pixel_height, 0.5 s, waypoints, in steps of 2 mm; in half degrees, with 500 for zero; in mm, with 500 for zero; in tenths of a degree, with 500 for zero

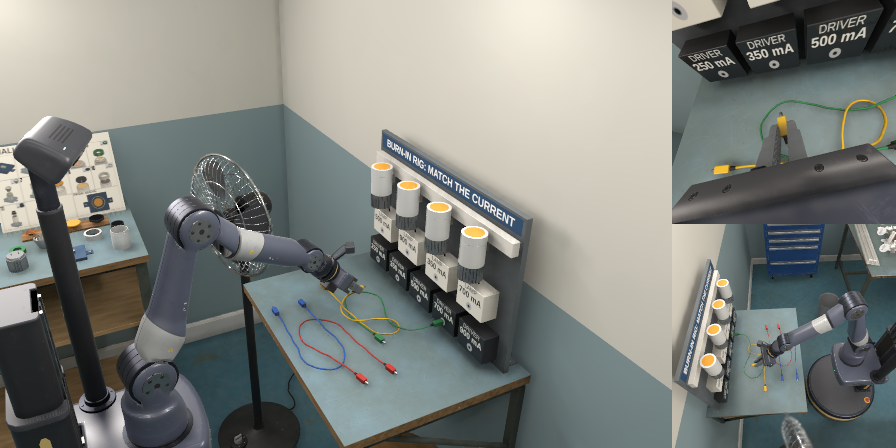R 48 959 1420, 57 71 41, 59 0 -81, 12. Base. Camera 1901, 0 47 88, 100 1 0

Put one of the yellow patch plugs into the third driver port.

R394298467500520500488 B500500500
